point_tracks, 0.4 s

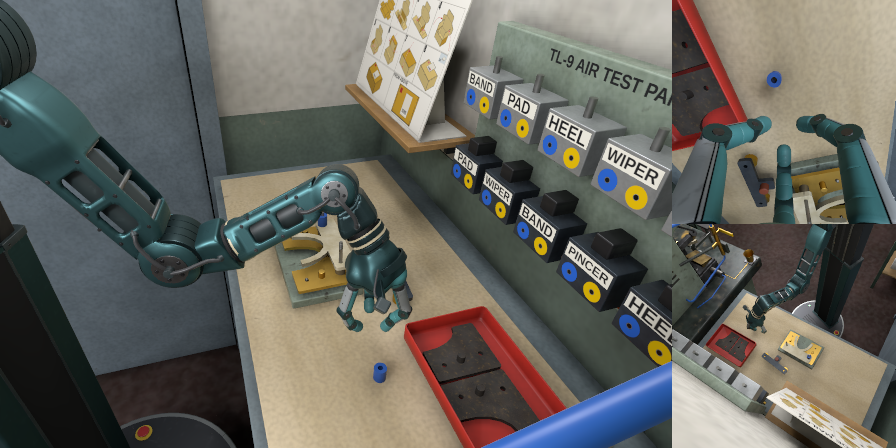R 59 158 744, -1 82 57, -88 -28 38, 35, tips 0 -26 153, 22 13 152, -23 13 152. Base. Camera 655, 1 -82 -57
0: (374.7, 262.2, 0.675)
1: (385.1, 322.6, 0.734)
2: (355.4, 310.7, 0.755)
3: (0.000, -0.026, 0.153)
4: (0.022, 0.013, 0.152)
5: (-0.023, 0.013, 0.152)
base: (0.000, 0.000, 0.000)

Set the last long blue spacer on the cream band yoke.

0: (386.0, 295.7, 0.645)
1: (396.4, 356.1, 0.703)
2: (365.0, 342.7, 0.724)
5: (-0.022, 0.012, 0.152)
